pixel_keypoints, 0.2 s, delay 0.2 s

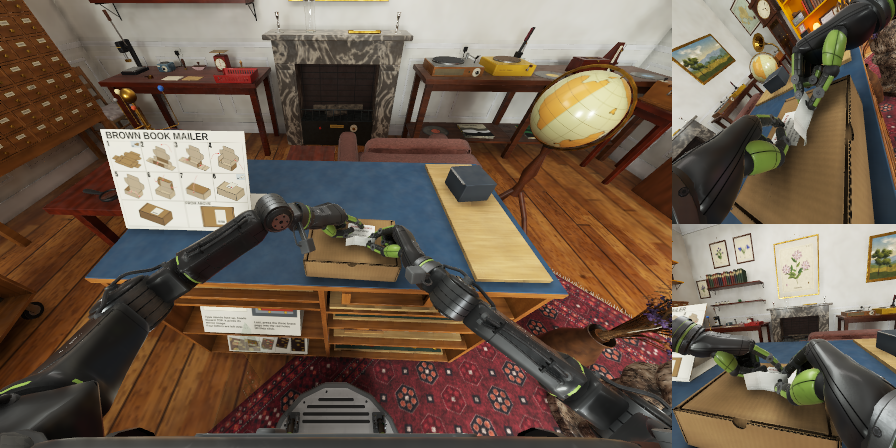R 90 46 571, -69 8 72, 19 -94 29, 0, tips 15 41 125, 16 54 125, 7 45 67, -10 42 59, -22 41 54. L 12 35 631, 25 55 80, -82 56 -13, 0, tips 33 -78 95, 28 -111 121, 5 -40 64, -10 -38 59, -22 -37 55. Base. Head 0 47. Camera 1391, 0 -68 -73

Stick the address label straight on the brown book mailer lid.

R579520492533528493535517493t502512496i501491497m500500497r499501497l500501498 L492481510500522508505516508t500500499i498507502m500500500r500500500l500500499 B500500500
